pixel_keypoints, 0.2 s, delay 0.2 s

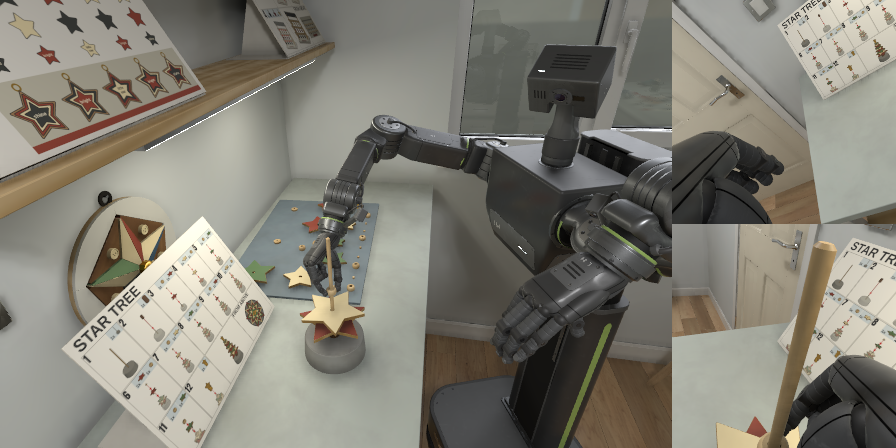R -13 136 833, 30 95 6, -87 30 -39, 9, tips 13 23 105, 13 52 105, 6 37 55, -8 35 49, -18 34 45. L 240 132 472, 5 87 50, 99 -11 11, 81, tips 13 10 103, 18 -89 104, 3 -90 105, -11 -90 102, -24 -88 86. Base. Camera 704, -5 -87 -49

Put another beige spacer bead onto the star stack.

R477539526498615523490621527t501506499i501495499m500500500r500500500l500500500 B500500500
